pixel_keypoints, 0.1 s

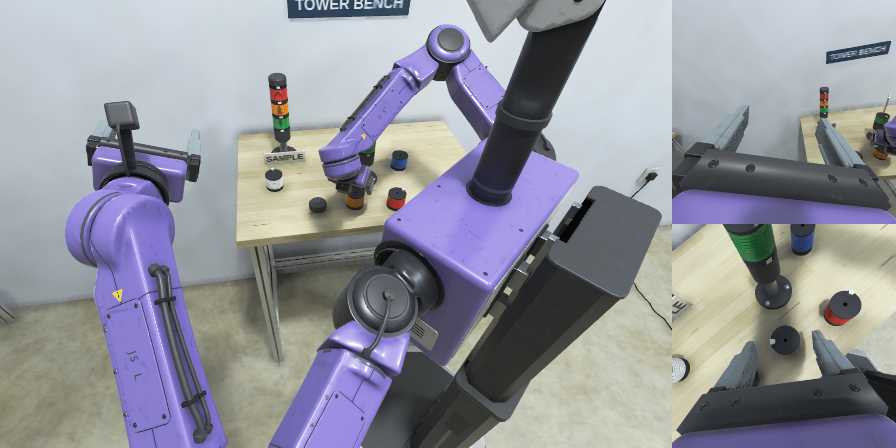R 49 -104 944, 20 16 97, 93 28 -23, 76. L -257 -128 506, -22 -66 72, 91 12 39, 94. Base. Camera 1541, 3 -69 -72

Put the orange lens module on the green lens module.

R511428529 L304436500 B500500500
